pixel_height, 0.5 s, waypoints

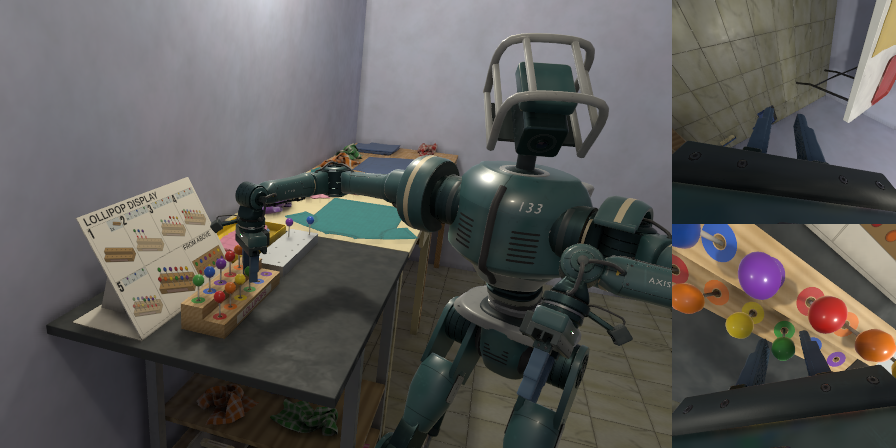R -183 578 1242, -1 100 0, -46 0 89, 40. L 322 478 668, -38 82 -42, -54 -57 -61, 28. Base. Camera 659, 2 33 94, 100 -7 0

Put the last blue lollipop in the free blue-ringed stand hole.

R252251135 L528390182500500500500 B500500500
